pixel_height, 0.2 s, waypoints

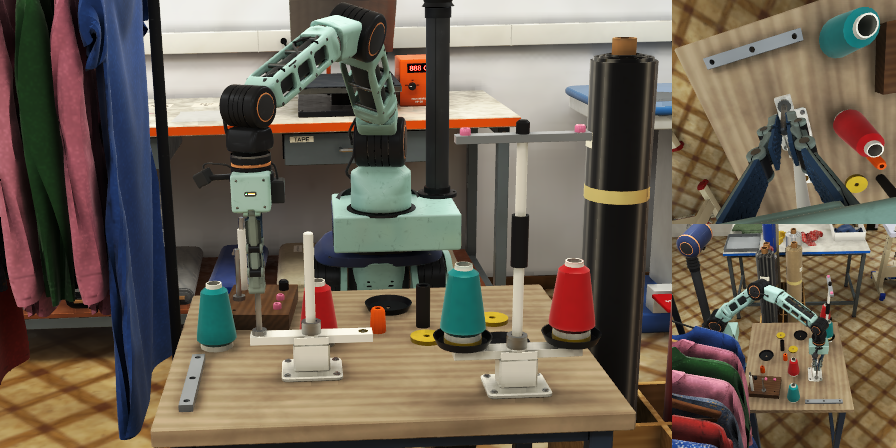R -139 492 1496, 0 100 -1, -2 1 100, 9. Base. Camera 656, -1 26 97, 100 2 0

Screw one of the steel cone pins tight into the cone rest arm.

R257280162501553499491 B500500500
